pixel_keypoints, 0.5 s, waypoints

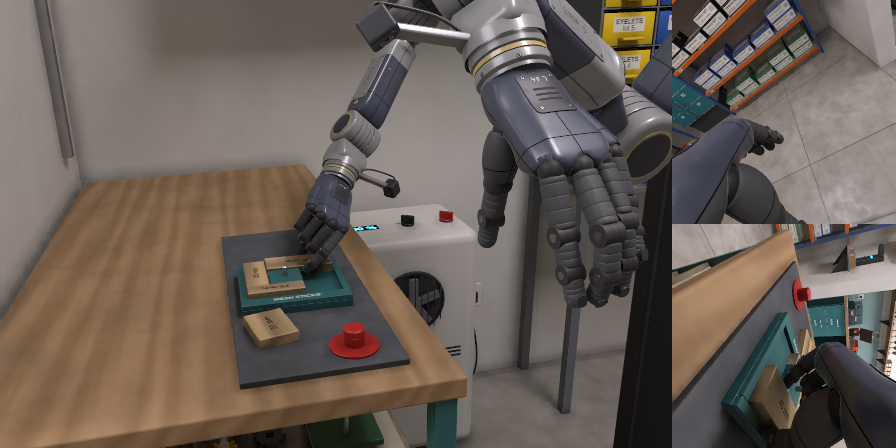R -49 58 1005, -57 81 14, 21 30 -93, 29, tips 13 17 124, 14 76 126, 7 45 62, -10 43 56, -22 42 51. L 146 26 472, 4 94 33, -33 -30 90, 96, tips 15 12 123, 21 -106 124, 4 -106 125, -13 -107 122, -28 -104 102. Base. Camera 421, -4 -94 -33

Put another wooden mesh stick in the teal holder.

R508440462463521482465544459t502486500i500514500m500499511r500497509l501498506 L703310500 B500500500
